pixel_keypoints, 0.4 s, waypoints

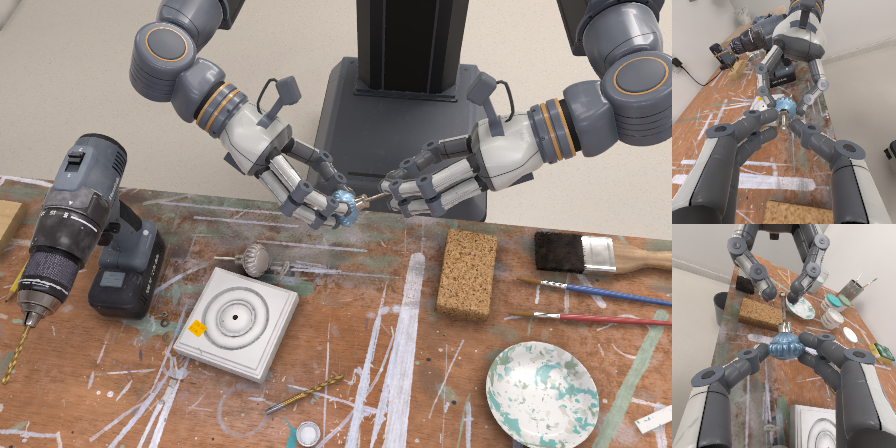R 2 -25 645, 78 61 11, -25 47 -84, 30, tips 0 -24 145, 12 24 146, -12 22 146. L 68 -42 615, -88 29 38, 15 -59 79, 12, tips 0 15 145, 12 -14 147, -12 -14 147. Camera 660, -6 -53 -85

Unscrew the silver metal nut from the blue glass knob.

R417366500504456490497476510t500528488i500475490m500473488 L671383510568449513555430505t500500500i500500499m500500500
